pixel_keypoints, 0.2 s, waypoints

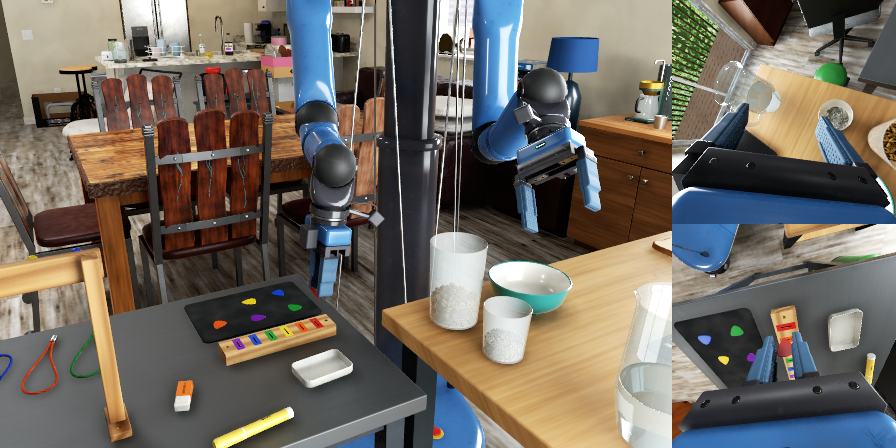R -27 112 1053, -11 95 29, 45 31 -84, 24. L 335 -17 870, -3 91 -41, -60 31 74, 94. Camera 572, -1 -94 -35

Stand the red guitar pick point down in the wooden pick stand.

R492499501481586498490598503 L711380500
